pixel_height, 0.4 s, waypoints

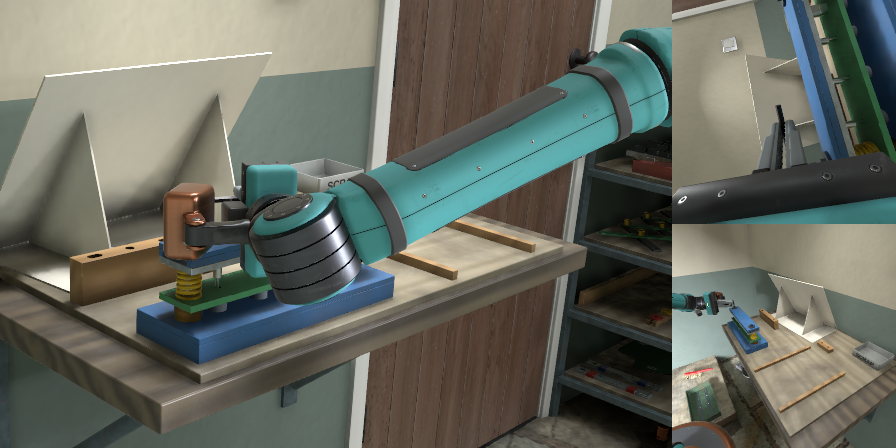R -79 316 1103, -32 8 94, 3 100 -7, 6. Base. Camera 493, 2 29 96, 100 -7 0

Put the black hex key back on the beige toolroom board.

R258173202494489522494 B500500500
